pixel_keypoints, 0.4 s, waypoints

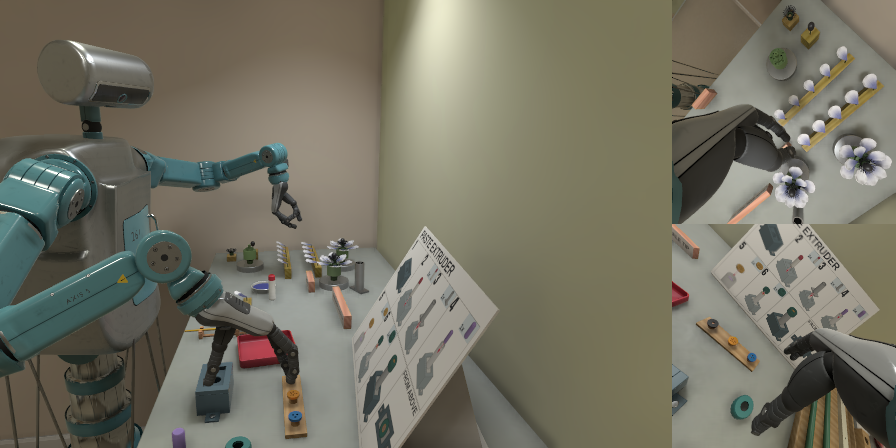R -128 224 641, -1 97 22, 99 -3 17, 96, tips 15 -12 123, 21 106 124, 4 106 125. L -119 -17 1397, 74 62 25, 66 -75 -8, 0, tips 20 -48 121, 21 -77 126, 5 -31 89. Base. Camera 1356, 1 -97 -22

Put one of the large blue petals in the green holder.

R411611500 L439488513470518511466525511t500500500i500500500m500501498
